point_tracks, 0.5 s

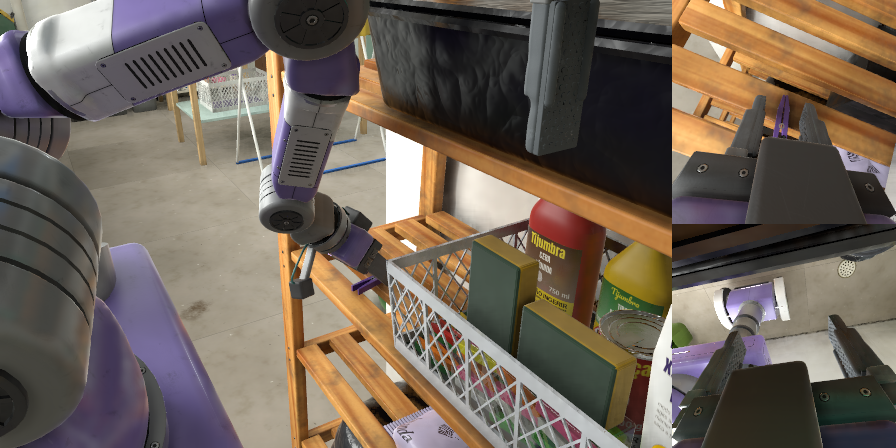R 138 -31 263, 4 90 43, 46 37 -81, 94. L 62 68 883, 55 45 70, 64 31 -70, 40. Camera 1313, -4 -90 -43
0: (703.6, -162.4, 0.211)
1: (546.1, 124.4, 0.309)
2: (776.3, 196.1, 0.217)
10: (331.9, 233.0, 0.799)
11: (389.9, 275.4, 0.862)
12: (362.4, 260.9, 0.904)

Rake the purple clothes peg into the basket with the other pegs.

0: (703.4, -162.5, 0.211)
1: (545.9, 124.3, 0.309)
2: (776.1, 196.0, 0.217)
10: (332.4, 234.0, 0.799)
11: (382.7, 272.4, 0.874)
12: (369.9, 265.6, 0.894)
